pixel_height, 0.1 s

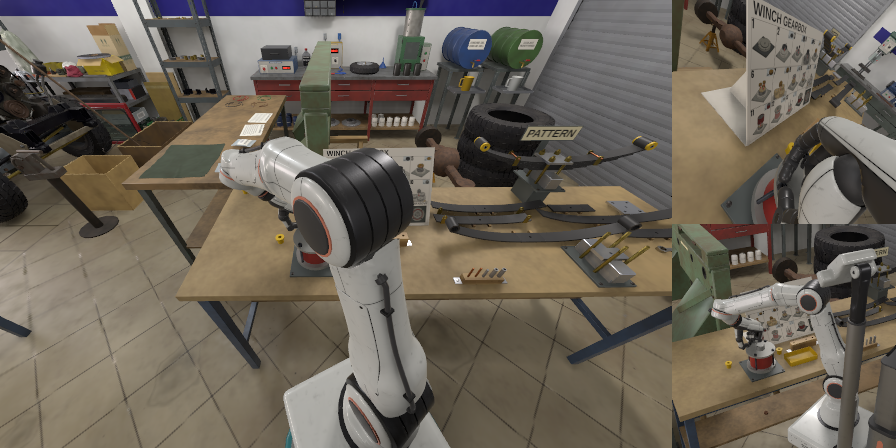R -111 541 558, 0 100 1, 94 0 33, 0, tips 21 54 154, 28 80 158, 9 64 89, -14 61 80, -31 59 73. Base. Camera 650, 0 69 73, 100 0 0

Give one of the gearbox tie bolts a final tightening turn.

R301227108499501500501t508517490i501481489m500500500r500500500l501500500 B500500500
